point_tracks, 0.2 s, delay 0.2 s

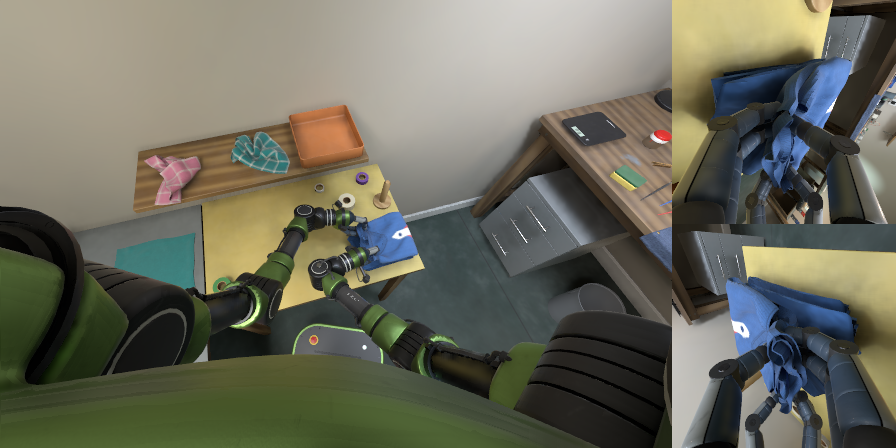R 133 111 923, 59 -1 81, -65 59 48, 0, tips 0 -7 142, 12 8 144, -12 8 145. L 101 19 972, 70 30 64, 70 -43 -56, 0, tips 0 7 142, 12 -10 145, -12 -9 145. Base. Camera 956, 0 -46 -89
0: (354.1, 257.6, 0.826)
1: (373.7, 252.2, 0.918)
2: (369.7, 255.1, 0.927)
3: (0.000, -0.007, 0.142)
4: (0.012, 0.008, 0.144)
5: (-0.012, 0.008, 0.145)
10: (339.8, 218.1, 0.895)
11: (363.6, 226.9, 0.966)
12: (359.6, 229.1, 0.977)
13: (0.000, 0.007, 0.142)
14: (0.012, -0.010, 0.145)
15: (-0.012, -0.009, 0.145)
base: (0.000, 0.000, 0.000)

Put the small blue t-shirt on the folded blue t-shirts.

0: (352.9, 259.9, 0.844)
1: (373.5, 253.2, 0.932)
2: (369.8, 256.1, 0.942)
3: (0.000, 0.007, 0.135)
4: (0.012, -0.004, 0.139)
5: (-0.012, -0.005, 0.139)
10: (338.7, 220.6, 0.911)
11: (363.4, 228.2, 0.978)
12: (359.6, 230.5, 0.990)
13: (0.000, -0.007, 0.134)
14: (0.012, 0.003, 0.139)
15: (-0.012, 0.004, 0.139)
base: (0.000, 0.000, -0.001)
